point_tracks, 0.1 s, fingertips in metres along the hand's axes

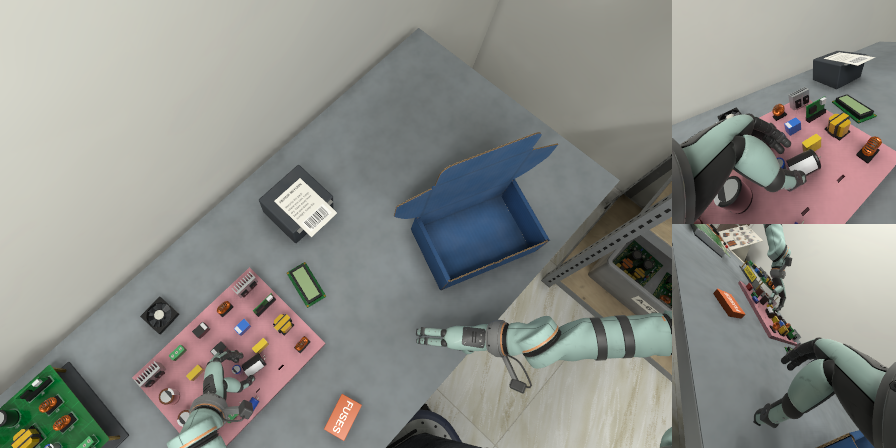R 202 233 1018, -33 25 91, -93 -26 -26, 67, tips 12 -1 105, 18 79 105, 4 79 105. L -180 279 1003, 50 5 86, 57 73 -37, 36, tips 13 -15 105, 18 -64 106, 4 -64 105. Base. Camera 1096, 0 -33 -94
0: (472.5, 338.3, 0.908)
1: (456.8, 345.9, 1.029)
2: (418.0, 336.8, 1.006)
3 thumb: (0.012, -0.001, 0.105)
4 index: (0.018, 0.079, 0.105)
5 middle: (0.004, 0.079, 0.105)
10: (197.0, 380.6, 0.899)
11: (249.7, 379.4, 0.992)
12: (235.0, 355.2, 1.013)
13 thumb: (0.013, -0.015, 0.105)
14 index: (0.018, -0.064, 0.106)
15 middle: (0.004, -0.064, 0.105)
base: (0.000, 0.000, 0.000)

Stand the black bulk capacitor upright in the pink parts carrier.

0: (472.6, 338.5, 0.908)
1: (456.9, 346.0, 1.029)
2: (418.0, 336.9, 1.006)
3 thumb: (0.013, 0.000, 0.105)
5 middle: (0.004, 0.078, 0.105)
10: (199.8, 379.2, 0.906)
11: (251.8, 378.4, 0.999)
12: (237.1, 354.5, 1.020)
